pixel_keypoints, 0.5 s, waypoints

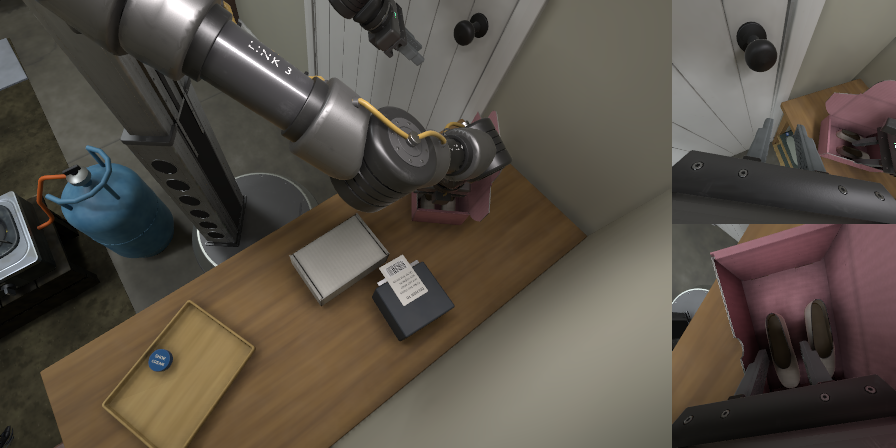R 228 -72 850, 0 19 98, 100 9 -2, 44. L 182 -386 789, 74 27 62, 2 91 -42, 30. Base. Camera 767, 2 -42 -91

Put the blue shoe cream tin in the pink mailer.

R597423388568446407602454401 L544194500580256500578232500 B500500500
